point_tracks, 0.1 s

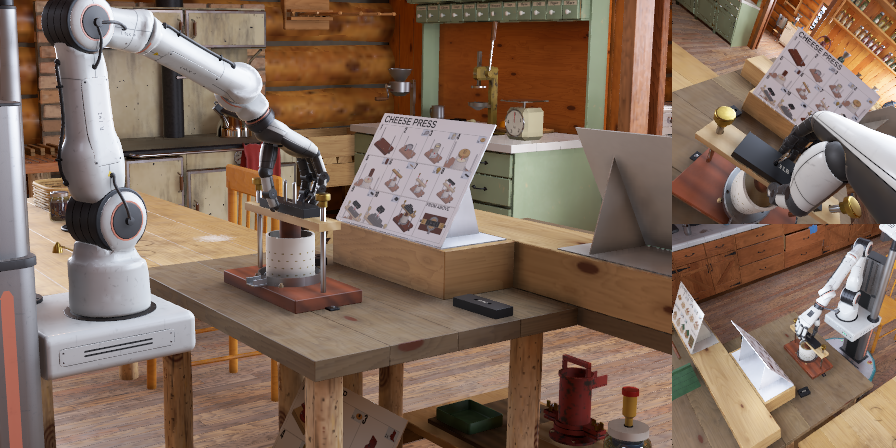R -106 -51 2219, 0 98 20, 82 -11 56, 52, tips 22 32 176, 29 105 178, 5 105 177, -17 105 173, -39 105 155. Base. Camera 567, 0 -98 -18
0: (286.8, 146.2, 2.195)
1: (273.5, 201.6, 2.199)
2: (301.1, 198.3, 2.239)
3: (0.022, 0.032, 0.176)
4: (0.029, 0.105, 0.178)
5: (0.005, 0.105, 0.177)
6: (-0.017, 0.105, 0.173)
7: (-0.039, 0.105, 0.155)
base: (0.000, 0.000, 0.000)

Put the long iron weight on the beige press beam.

0: (287.0, 145.0, 2.195)
1: (271.5, 200.6, 2.195)
2: (303.1, 197.0, 2.241)
3: (0.022, 0.024, 0.176)
4: (0.029, 0.110, 0.178)
5: (0.005, 0.107, 0.177)
6: (-0.017, 0.110, 0.173)
7: (-0.039, 0.112, 0.155)
